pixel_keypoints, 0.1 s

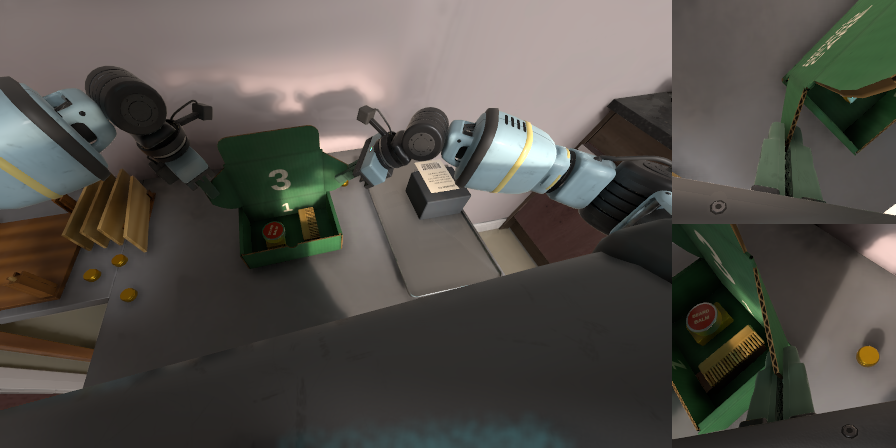R 14 -112 581, -68 21 70, 31 -79 53, 2. L -261 -69 521, 10 47 88, 72 58 -39, 2. Base. Head -14 56. Camera 1355, 0 -57 -82

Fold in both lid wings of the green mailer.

R542414470501438496504431488 L341396486381456497375452489 B500500500
